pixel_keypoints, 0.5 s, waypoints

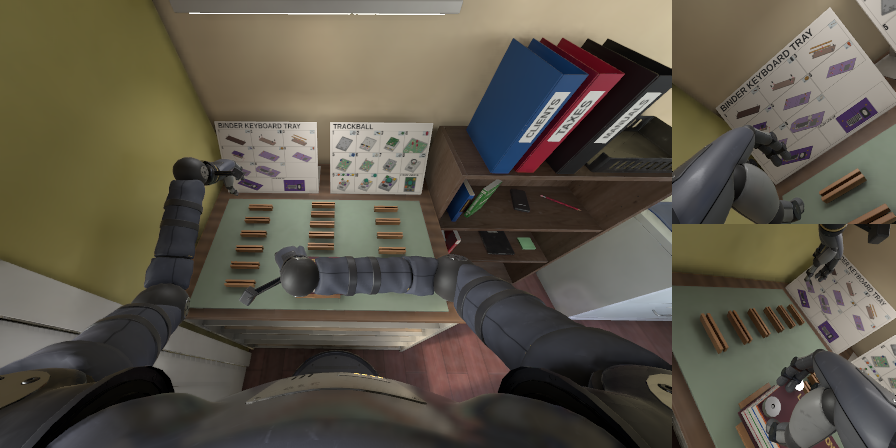R -127 142 627, 0 59 81, -45 -72 52, 42, tips 14 19 124, 23 76 126, 6 75 125, -10 40 66, -22 39 60. L -338 -135 769, 0 43 90, -1 90 -43, 48, tips 15 -15 124, 24 -78 126, 6 -78 126, -10 -40 66, -21 -39 59. Base. Head 0 54. Camera 716, 0 -58 -81

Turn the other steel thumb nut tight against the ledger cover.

R446544498466578518442572478t500500500i500500500m500500500r500500500l501500499 L385404501399454498403426504t500500500i500500500m500500500r500500500l500501499 B500500500
